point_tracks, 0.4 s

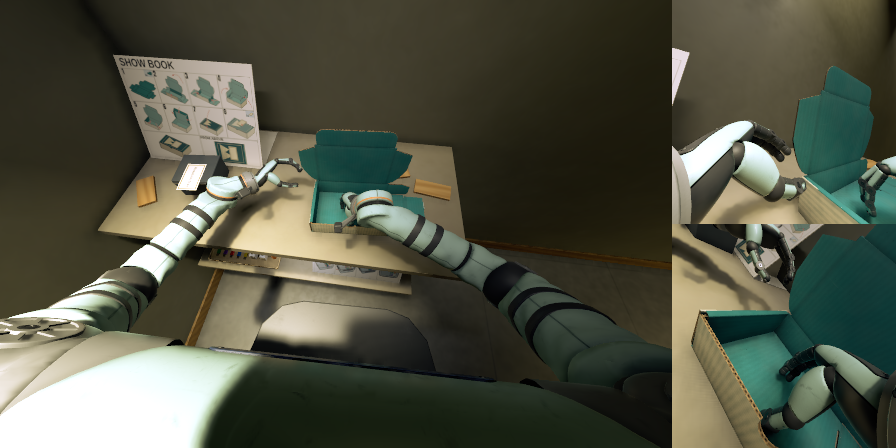R 32 -28 669, -8 47 88, -24 -86 44, 50, tips 13 8 104, 18 70 105, 3 71 105. L -115 -137 653, 90 23 36, -20 97 -10, 33, tips 13 -17 104, 18 -62 105, 3 -63 105. Base. Head 6 56. Camera 602, -1 -47 -88
0: (351.7, 189.4, 0.564)
1: (348.9, 223.8, 0.654)
2: (342.7, 204.0, 0.685)
3: (0.013, 0.008, 0.104)
4: (0.018, 0.070, 0.105)
5: (0.003, 0.071, 0.105)
10: (252.8, 162.4, 0.609)
11: (293.5, 184.6, 0.650)
12: (297.6, 167.1, 0.656)
13: (0.013, -0.017, 0.104)
14: (0.018, -0.062, 0.105)
15: (0.003, -0.063, 0.105)
base: (0.000, 0.000, 0.000)
head: (0.097, 0.982)

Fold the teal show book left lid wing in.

0: (352.9, 193.8, 0.579)
1: (354.9, 226.5, 0.669)
2: (346.2, 208.0, 0.700)
3: (0.012, 0.008, 0.104)
4: (0.017, 0.070, 0.105)
10: (254.6, 152.5, 0.610)
11: (295.8, 173.6, 0.652)
12: (297.8, 158.6, 0.668)
13: (0.013, -0.018, 0.104)
14: (0.018, -0.061, 0.105)
15: (0.003, -0.062, 0.105)
